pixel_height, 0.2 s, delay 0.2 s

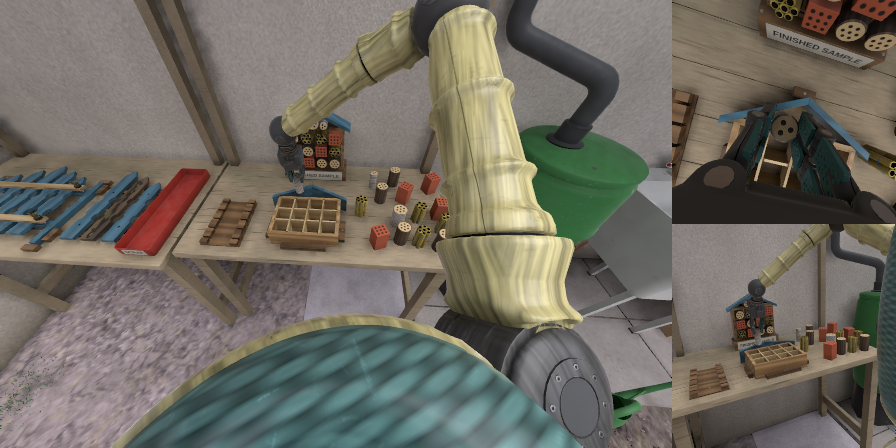R -159 562 741, 2 95 30, 100 0 -8, 31. Head -26 49. Camera 737, 0 76 65, 100 0 0

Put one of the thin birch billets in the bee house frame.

R297181142500500500490 E500500
